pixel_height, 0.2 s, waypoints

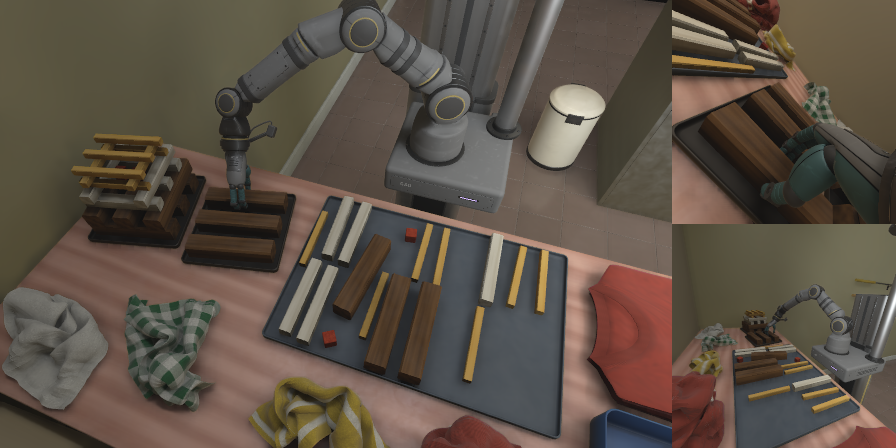R -240 752 654, 0 100 0, -12 0 -99, 37, tips 13 14 104, 18 64 105, 4 64 105. Base. Camera 790, -3 80 60, 100 3 0

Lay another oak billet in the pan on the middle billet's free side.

R245196038500501500512t500492500i500507500m500508500 B501500500
